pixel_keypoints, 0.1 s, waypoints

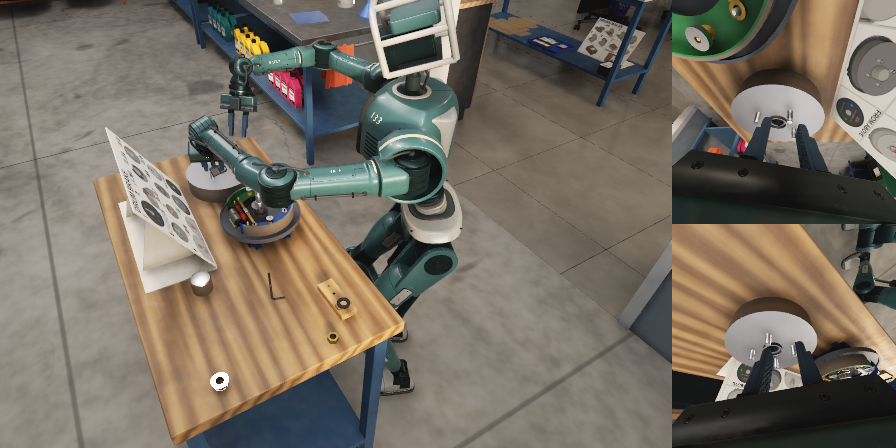R -326 -302 1547, -11 95 29, 99 14 -9, 32. L -369 -174 1411, -11 34 93, -99 6 -14, 35. Base. Camera 947, 1 -75 -67

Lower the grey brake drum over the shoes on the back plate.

R392325503381378496396382493 L369384533367410532381406532 B500500500
